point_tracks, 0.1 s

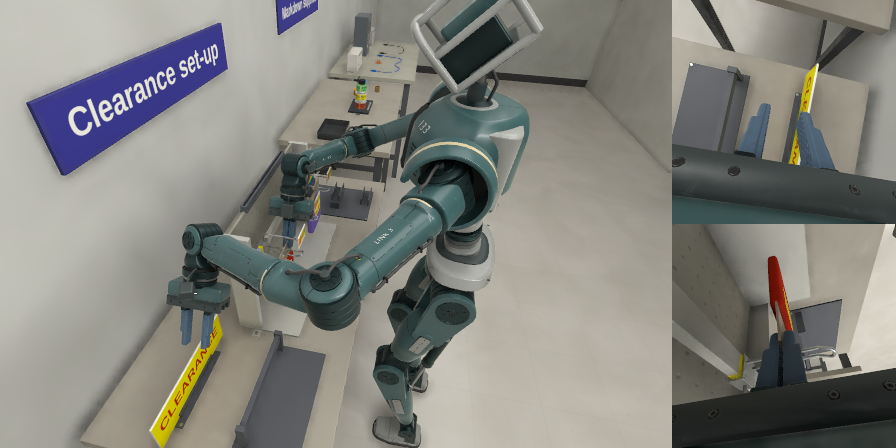R -130 50 1015, -12 96 23, 98 16 -14, 2. L -283 233 756, -12 98 15, -98 -14 14, 30. Base. Camera 900, 3 -79 -62
0: (291.4, 198.1, 0.987)
1: (283.3, 240.7, 1.017)
2: (291.0, 242.1, 1.014)
10: (199.2, 281.7, 0.738)
11: (183.6, 336.3, 0.759)
12: (206.6, 341.0, 0.752)
base: (0.000, 0.000, 0.000)

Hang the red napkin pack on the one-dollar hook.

0: (291.6, 198.2, 0.989)
1: (279.6, 240.1, 1.020)
2: (295.1, 242.8, 1.014)
10: (199.2, 281.6, 0.738)
11: (183.6, 336.3, 0.759)
12: (206.6, 341.0, 0.752)
